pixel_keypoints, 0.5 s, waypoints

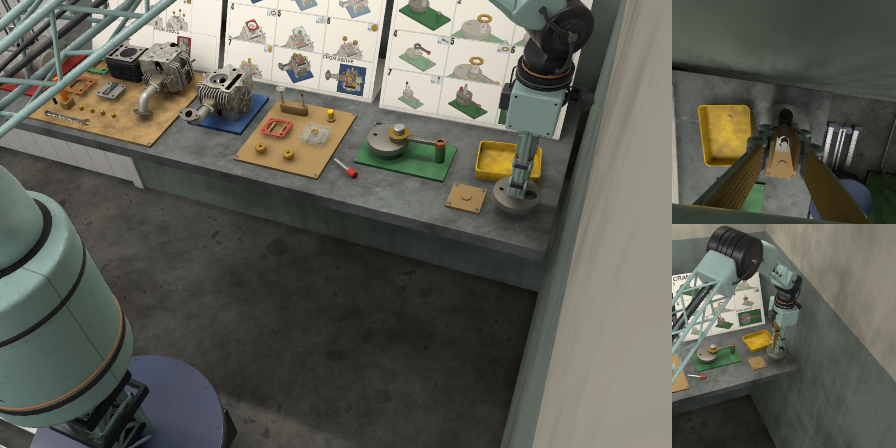R 353 -80 1179, 5 68 73, -39 69 -61, 19. Camera 906, -7 -68 -73

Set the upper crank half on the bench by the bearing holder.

R691381516682447510680456520
